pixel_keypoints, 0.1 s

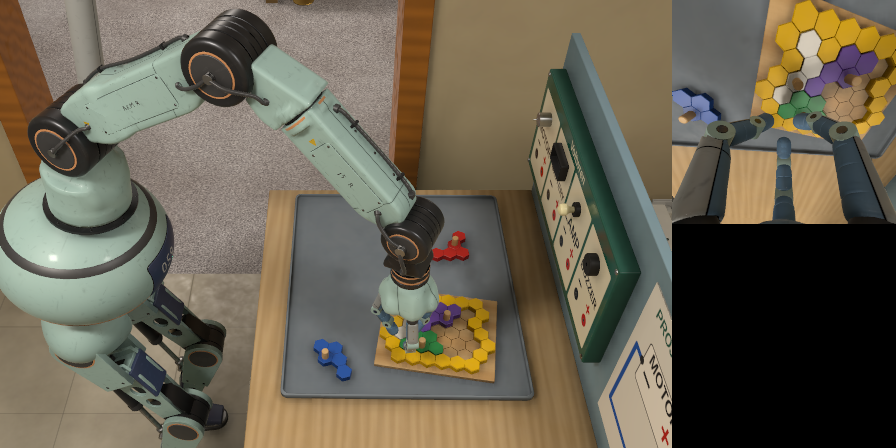R 118 182 1225, 3 69 72, 91 28 -31, 26, tips 0 -22 147, 18 10 146, -18 10 146. Base. Camera 1898, -1 -69 -72

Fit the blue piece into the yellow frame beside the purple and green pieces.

R541594492528648497552674488t500499500i501501500m499501500 B500500500
